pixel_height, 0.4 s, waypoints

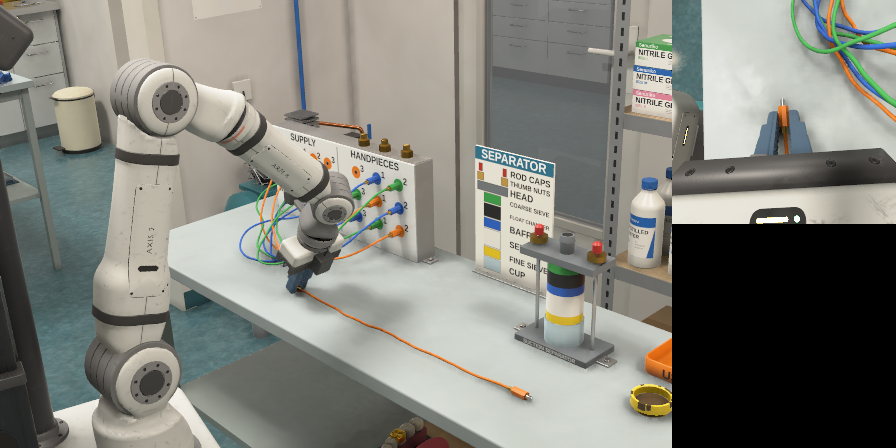R -114 707 1489, -33 86 38, 75 0 66, 12. Base. Camera 722, -2 37 93, 100 6 0

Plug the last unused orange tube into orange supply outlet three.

R295275030500507500489 B500500500
